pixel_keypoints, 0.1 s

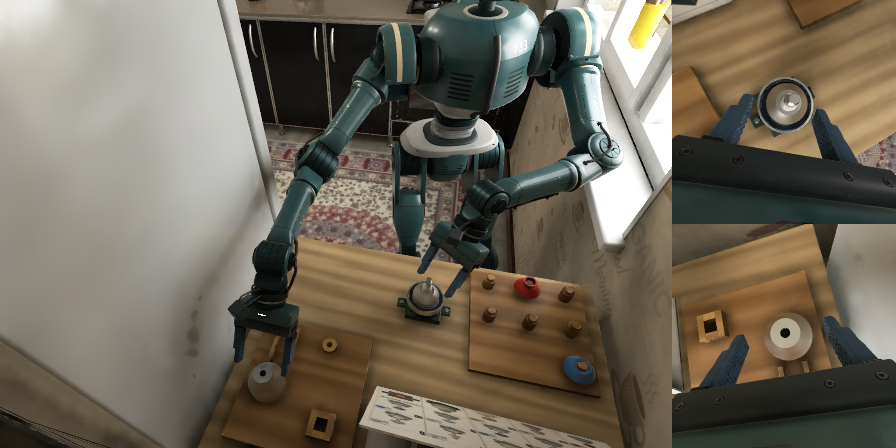R -143 267 749, -14 97 18, -96 -18 24, 88. L 220 123 848, -38 83 41, -59 -56 59, 70. Base. Camera 820, -6 -68 -73

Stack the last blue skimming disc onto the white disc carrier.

R432617500 L642511483599565477634601481 B500500500
